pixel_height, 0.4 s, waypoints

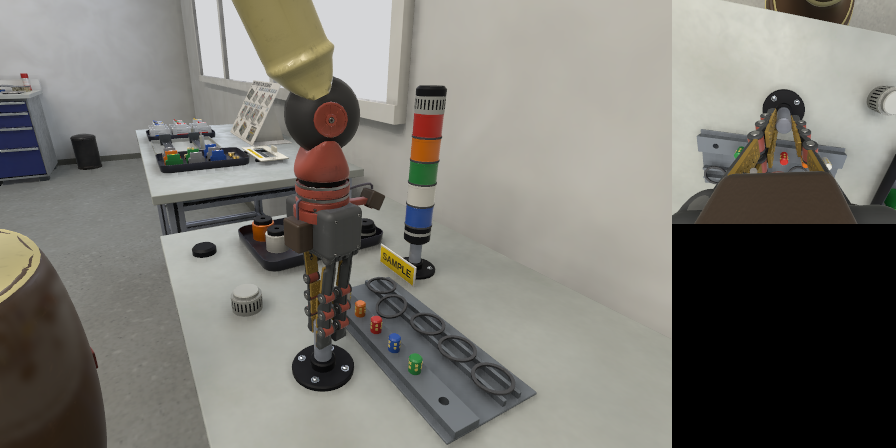R -15 328 429, 0 100 1, -64 -1 77, 23. Camera 405, 0 39 92, 100 -1 0

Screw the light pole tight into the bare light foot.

R322322079500500500511
